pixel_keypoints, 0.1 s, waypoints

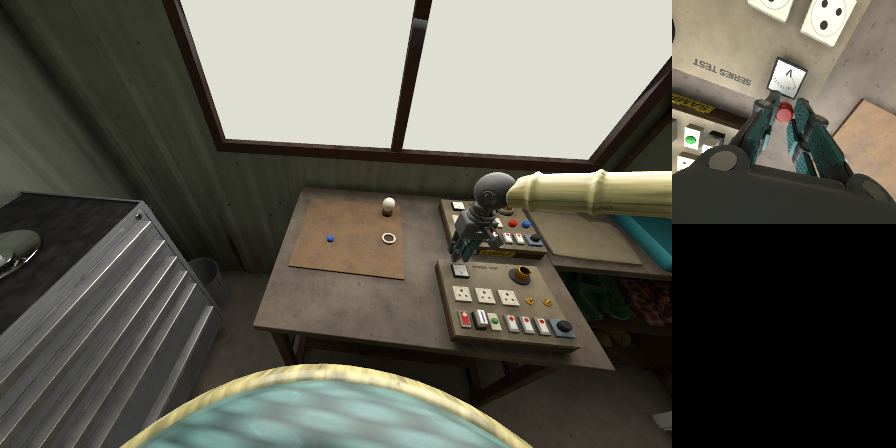R 370 85 751, -1 70 71, -100 -1 -1, 21. Base. Camera 692, 0 -71 -71

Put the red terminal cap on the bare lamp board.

R664512450650554455639554455 B500500500
